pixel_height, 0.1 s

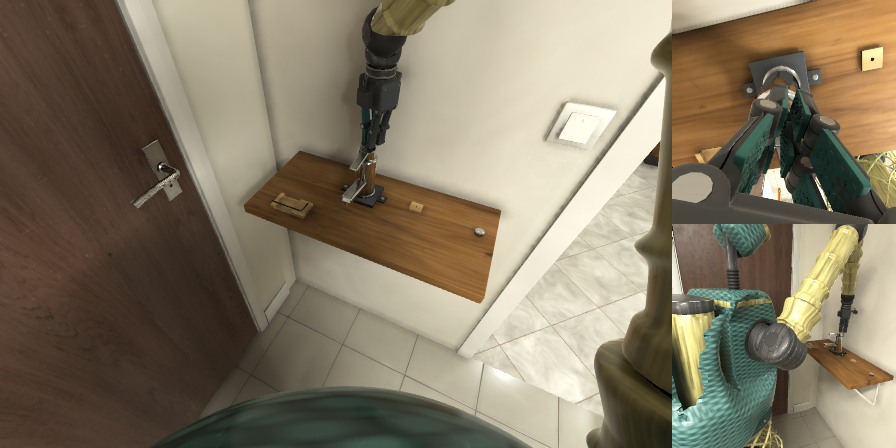R 92 410 673, -1 100 0, 57 1 -82, 6. Base. Head -4 47. Camera 585, 0 73 68, 100 0 0

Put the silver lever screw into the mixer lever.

R374140173499557499494 B500500500 E500500
